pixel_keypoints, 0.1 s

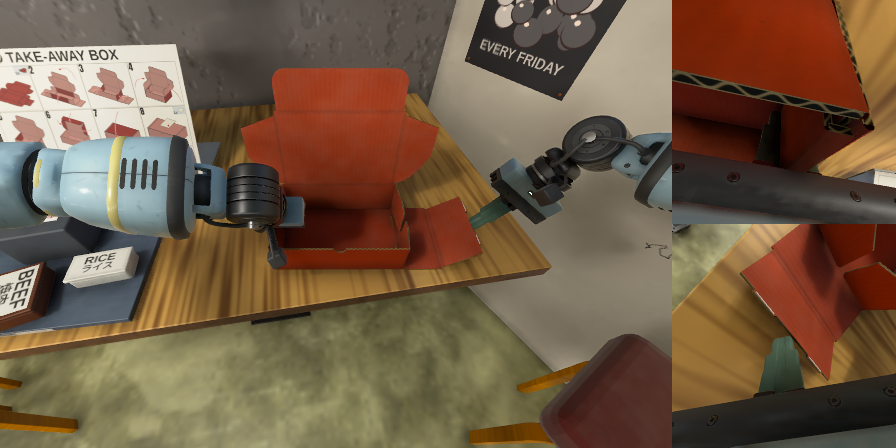R 284 -6 541, -51 54 67, -78 -62 -11, 0. L -113 -4 568, -1 17 99, -100 0 -1, 9. Base. Head 0 50. Camera 456, 0 -64 -77

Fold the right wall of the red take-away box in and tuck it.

R698434498635489484629478477 L435482512443498510452498510 B500500500
